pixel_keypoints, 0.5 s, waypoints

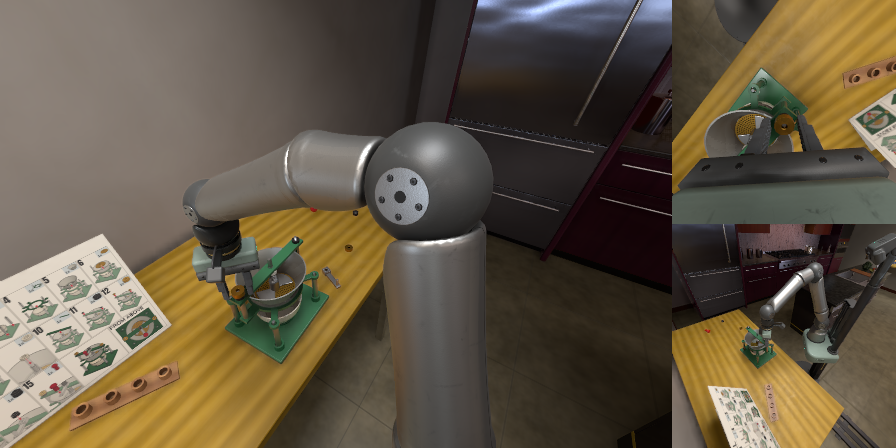R -207 140 610, 0 78 63, -96 18 -23, 38. Base. Camera 703, 0 -78 -62

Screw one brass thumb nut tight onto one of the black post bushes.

R388536499407582524396614472 B500500500
